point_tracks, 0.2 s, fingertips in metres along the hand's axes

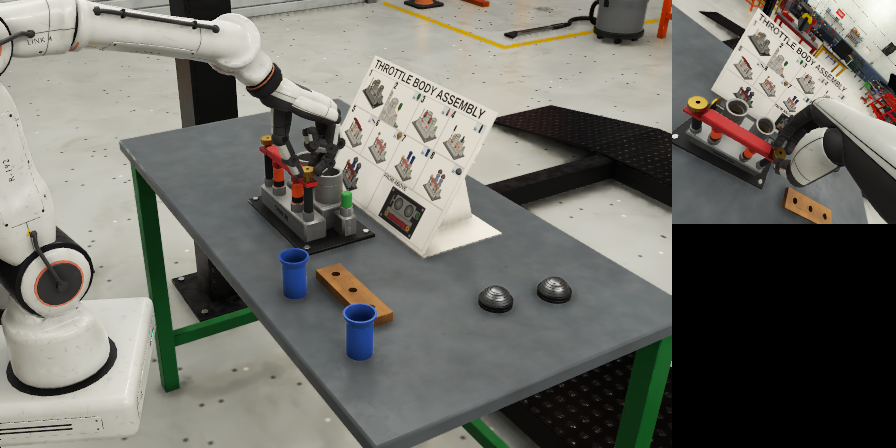R -55 -108 1456, 3 87 49, 88 -25 41, 17, tips 20 48 175, 35 87 177, 8 85 176, -14 57 87, -30 57 78. Base. Camera 764, 0 -88 -48
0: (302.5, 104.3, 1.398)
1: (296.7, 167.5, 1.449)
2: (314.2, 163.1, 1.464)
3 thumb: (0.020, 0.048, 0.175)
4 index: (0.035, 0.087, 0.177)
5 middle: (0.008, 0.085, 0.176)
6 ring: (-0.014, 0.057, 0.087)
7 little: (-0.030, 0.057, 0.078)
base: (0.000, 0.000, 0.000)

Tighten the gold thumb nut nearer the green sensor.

0: (302.9, 103.7, 1.399)
1: (300.4, 165.7, 1.454)
2: (311.4, 164.1, 1.459)
3 thumb: (0.026, 0.084, 0.160)
4 index: (0.031, 0.068, 0.171)
5 middle: (0.008, 0.070, 0.169)
6 ring: (-0.014, 0.058, 0.083)
7 little: (-0.030, 0.058, 0.075)
